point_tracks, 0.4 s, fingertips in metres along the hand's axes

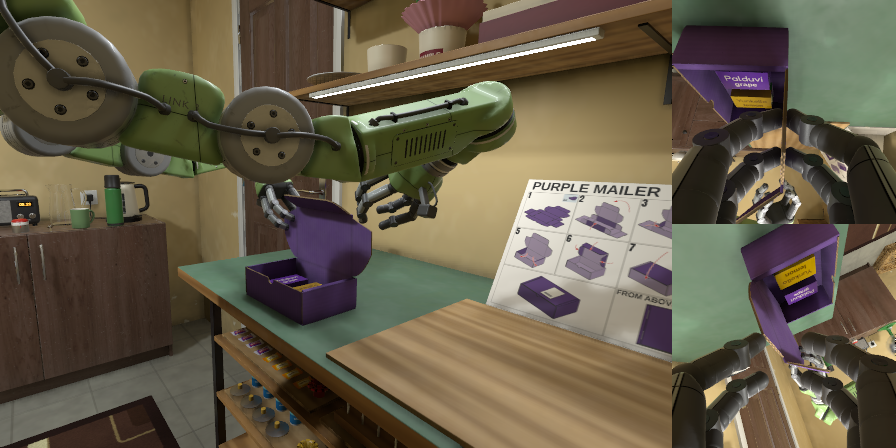R 70 -21 694, -53 50 69, -85 -26 -46, 28, tips 19 -22 146, 18 22 147, -18 22 147, -18 -22 147. L -111 -8 931, 44 79 -42, 76 -9 64, 0, tips 19 6 145, 18 -6 146, -18 -6 146, -18 6 146. Base. Camera 1136, 1 -99 -16
0: (417.2, 172.8, 0.612)
1: (383.2, 215.1, 0.705)
2: (362.4, 208.0, 0.683)
3 thumb: (0.019, -0.022, 0.146)
4 index: (0.018, 0.022, 0.147)
5 middle: (-0.018, 0.022, 0.147)
6 ring: (-0.018, -0.022, 0.147)
10: (271.5, 183.2, 0.982)
11: (293.1, 219.4, 0.938)
12: (286.2, 220.1, 0.925)
13 thumb: (0.019, 0.006, 0.145)
14 index: (0.018, -0.006, 0.146)
15 middle: (-0.018, -0.006, 0.146)
16 ring: (-0.018, 0.006, 0.146)
base: (0.000, 0.000, 0.000)

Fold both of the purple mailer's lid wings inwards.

0: (418.0, 171.2, 0.620)
1: (386.2, 214.9, 0.713)
2: (367.0, 214.2, 0.684)
5 middle: (-0.018, 0.021, 0.147)
6 ring: (-0.018, -0.021, 0.147)
10: (271.5, 183.3, 0.982)
11: (293.1, 219.5, 0.938)
12: (286.2, 220.2, 0.925)
13 thumb: (0.019, -0.021, 0.127)
14 index: (0.017, 0.033, 0.116)
15 middle: (-0.019, 0.036, 0.112)
16 ring: (-0.019, -0.034, 0.116)
